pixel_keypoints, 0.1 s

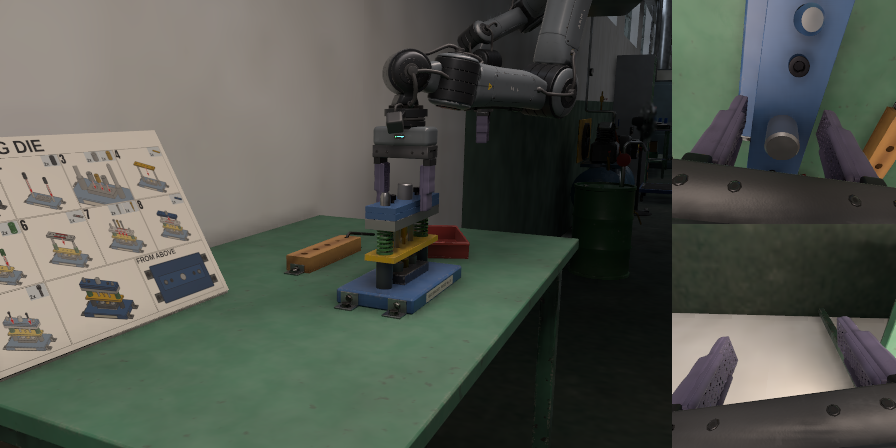R 415 -244 1854, 0 98 18, -27 17 -95, 94. L 112 -37 1081, 0 98 17, -89 -8 45, 66. Base. Camera 1160, 0 -98 -18

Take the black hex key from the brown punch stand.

R646306500 L569356501 B500500500
